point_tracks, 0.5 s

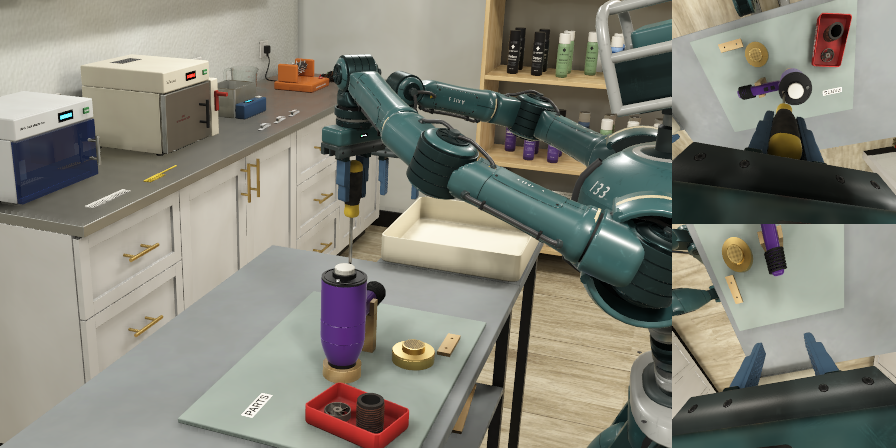R 129 -68 1739, -2 94 34, -93 -14 34, 55. L 28 -56 1504, -3 94 33, -74 21 -64, 29. Base. Camera 1622, 2 -94 -33
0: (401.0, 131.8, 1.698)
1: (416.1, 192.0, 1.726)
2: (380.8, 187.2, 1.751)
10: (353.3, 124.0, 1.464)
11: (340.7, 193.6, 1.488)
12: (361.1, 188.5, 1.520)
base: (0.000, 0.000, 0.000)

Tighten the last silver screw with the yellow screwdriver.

0: (400.8, 131.9, 1.698)
1: (415.9, 192.0, 1.726)
2: (380.6, 187.3, 1.752)
10: (353.0, 120.5, 1.462)
11: (350.1, 189.5, 1.491)
12: (351.6, 186.1, 1.511)
